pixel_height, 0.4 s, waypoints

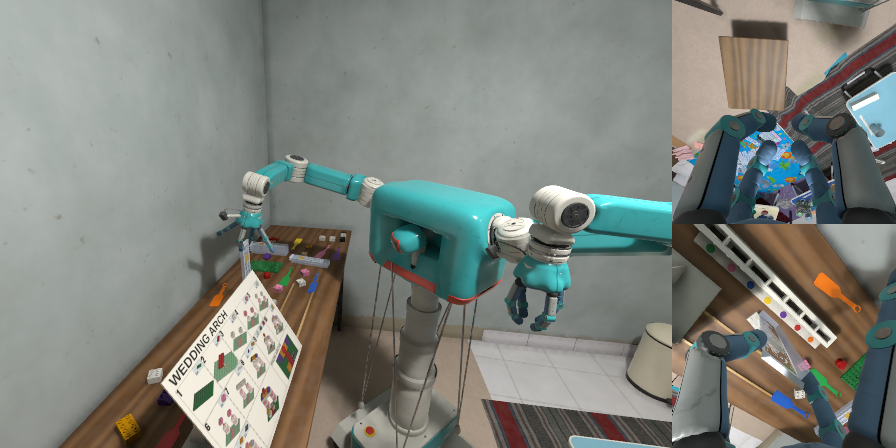R -291 422 960, -23 97 3, 14 1 99, 43, tips 0 -29 123, 95 0 110, 0 28 123, -95 0 110. L 374 350 490, 0 100 -1, 2 1 100, 23, tips 0 18 123, 18 0 123, 0 -18 123, -18 0 123. Base. Camera 710, 1 33 94, 100 -3 0

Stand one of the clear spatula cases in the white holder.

R244244288500500500498t500501499i500500500m500498499r500500500 L528318361500500500499t500500500i500500500m500500500r500500500 B502498518
